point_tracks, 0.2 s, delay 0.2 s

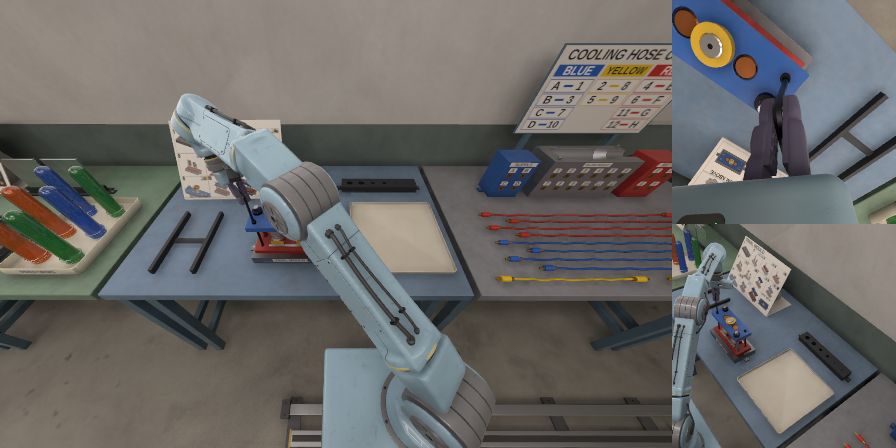R -242 -64 580, 25 80 54, -65 56 -52, 5. Base. Head 0 47. Camera 617, 0 -68 -73
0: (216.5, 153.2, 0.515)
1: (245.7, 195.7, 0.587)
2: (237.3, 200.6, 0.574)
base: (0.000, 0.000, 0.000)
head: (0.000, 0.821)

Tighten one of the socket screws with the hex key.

0: (217.6, 157.5, 0.523)
1: (246.1, 199.4, 0.592)
2: (239.5, 203.3, 0.582)
head: (-0.002, 0.821)
